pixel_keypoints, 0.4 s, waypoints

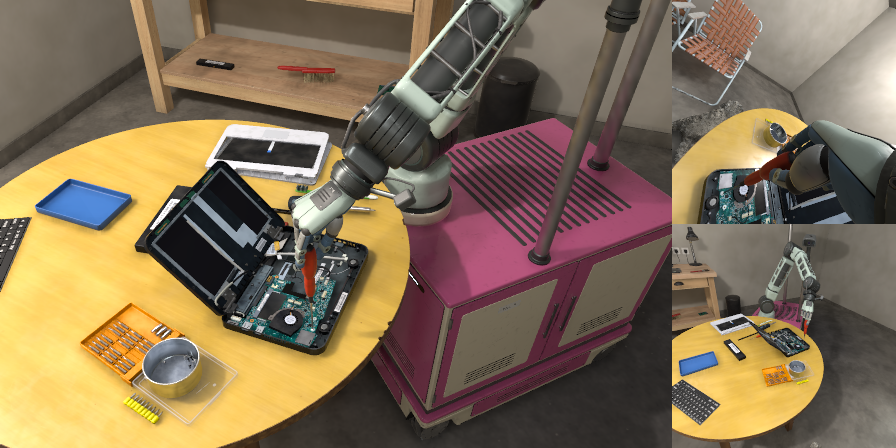R -33 46 832, -14 74 66, -86 25 -45, 3, tips 14 33 104, 16 62 108, 5 35 55, -8 32 49, -18 32 45. Camera 1523, 0 -75 -66

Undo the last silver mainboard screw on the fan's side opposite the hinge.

R485446511480539506472547503t501512496i500487498m500498497r500500500l500500501
